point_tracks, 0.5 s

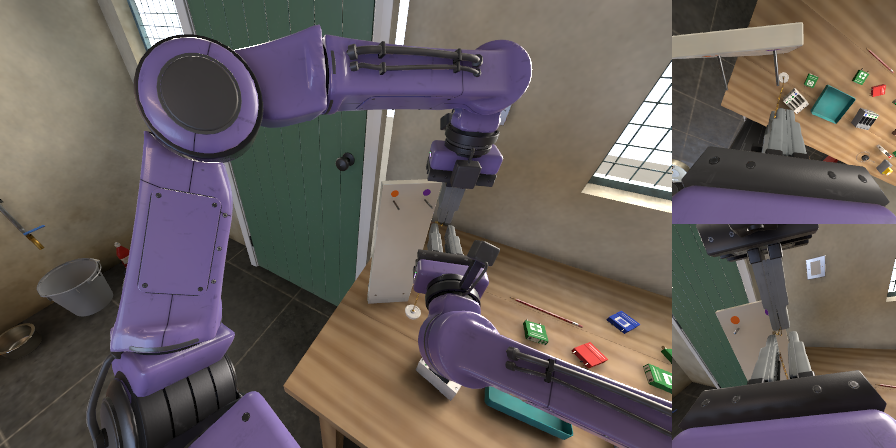R 190 18 478, 21 -61 76, 98 13 -16, 17. L 195 -19 474, 0 78 63, 98 13 -16, 0. Base. Camera 670, 0 -78 -63
0: (448.6, 286.3, 0.387)
1: (430.1, 231.9, 0.481)
2: (451.3, 234.6, 0.475)
10: (464.9, 148.0, 0.398)
11: (450.0, 212.8, 0.472)
12: (438.3, 211.5, 0.475)
base: (0.000, 0.000, 0.000)

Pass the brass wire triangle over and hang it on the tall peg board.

0: (449.6, 292.9, 0.380)
1: (423.6, 235.5, 0.476)
2: (459.3, 240.2, 0.467)
10: (464.9, 148.1, 0.398)
11: (450.0, 212.9, 0.472)
12: (438.3, 211.5, 0.476)
